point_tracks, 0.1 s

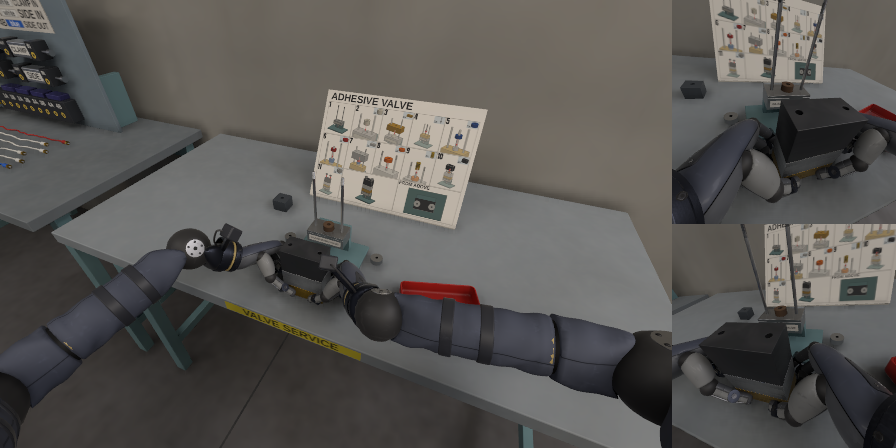R -34 132 661, -66 37 65, 38 -58 72, 26, tips 15 18 124, 16 73 126, 7 45 62, -10 43 56, -22 42 51. L -83 119 677, 65 72 23, -39 58 -71, 26, tips 16 -17 125, 14 -72 125, 7 -45 63, -10 -43 56, -22 -42 51. Base. Head 16 39. Camera 536, 0 -78 -63
0: (359.5, 270.8, 0.582)
1: (313.6, 295.0, 0.644)
2: (323.0, 278.9, 0.677)
3: (0.015, 0.018, 0.124)
4: (0.016, 0.073, 0.126)
5: (0.007, 0.045, 0.062)
6: (-0.010, 0.043, 0.056)
7: (-0.022, 0.042, 0.051)
10: (255.8, 238.8, 0.649)
11: (290.6, 287.0, 0.660)
12: (301.1, 271.6, 0.693)
13: (0.016, -0.017, 0.125)
14: (0.014, -0.072, 0.125)
15: (0.007, -0.045, 0.063)
16: (-0.010, -0.043, 0.056)
17: (-0.022, -0.042, 0.051)
base: (0.000, 0.000, 0.000)
head: (0.281, 0.680)

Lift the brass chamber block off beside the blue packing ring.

0: (360.0, 272.1, 0.582)
1: (314.2, 296.4, 0.644)
2: (323.6, 280.1, 0.677)
3: (0.015, 0.017, 0.124)
4: (0.016, 0.075, 0.126)
5: (0.007, 0.045, 0.063)
6: (-0.011, 0.042, 0.057)
7: (-0.022, 0.042, 0.050)
10: (255.5, 239.6, 0.650)
11: (290.0, 288.0, 0.660)
12: (300.8, 272.3, 0.694)
13: (0.016, -0.015, 0.125)
14: (0.014, -0.073, 0.125)
17: (-0.022, -0.041, 0.051)
